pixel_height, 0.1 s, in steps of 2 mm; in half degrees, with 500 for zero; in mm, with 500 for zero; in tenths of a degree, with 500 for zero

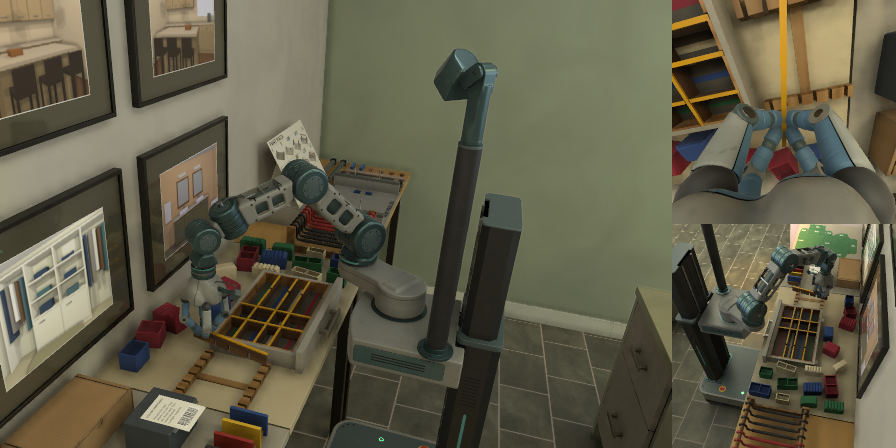R -275 856 1196, -1 100 0, -95 -1 -31, 7, tips 0 -13 156, 13 0 157, 0 13 156, -13 0 156. Base. Camera 1749, 3 41 91, 100 -7 0

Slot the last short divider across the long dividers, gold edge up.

R206326447500520499493t500524484i463500472m500466474r535500472 B500500500
